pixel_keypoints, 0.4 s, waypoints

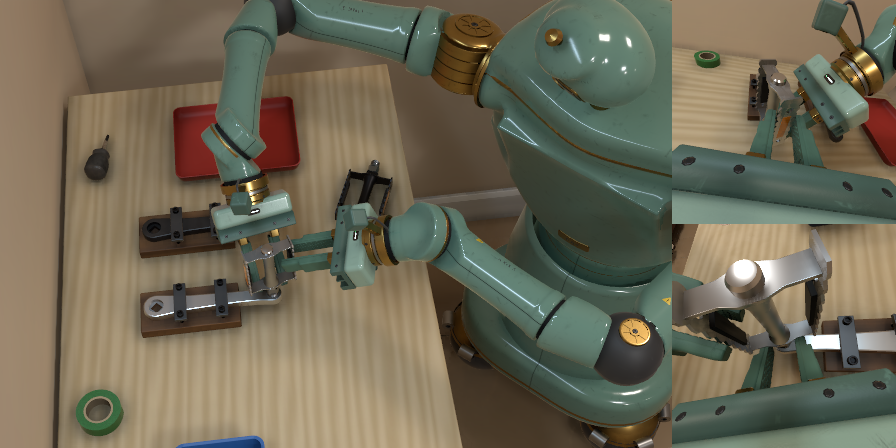R -97 81 1626, 23 95 20, -95 26 -16, 27. L -61 44 1577, -91 15 38, 11 -81 57, 21. Camera 2216, -2 -58 -81

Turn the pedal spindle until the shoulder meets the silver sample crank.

R422463500444581498424586501 L533537495459533498453564499
